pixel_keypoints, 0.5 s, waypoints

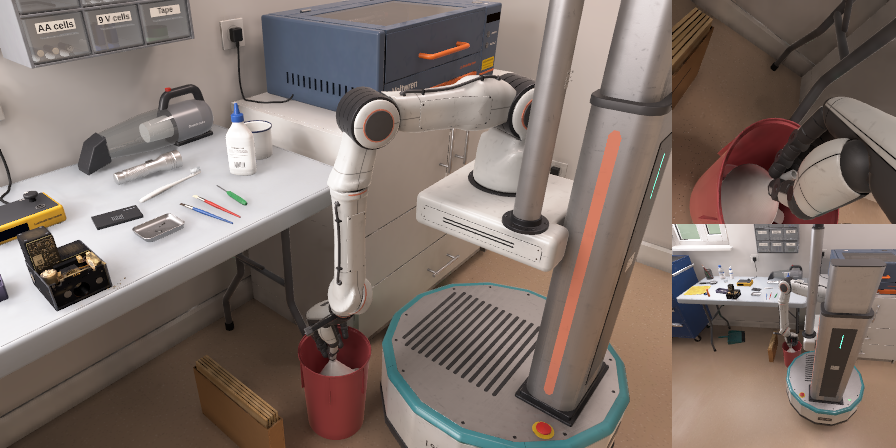R -19 344 1417, 14 86 48, -53 -34 78, 3, tips 21 54 176, 30 73 177, 6 82 179, -17 73 173, -40 75 155. Camera 1279, -2 -86 -50

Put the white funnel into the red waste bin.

R487685540494735541492730536t499514495i500496499m500489495r500500500l500500500
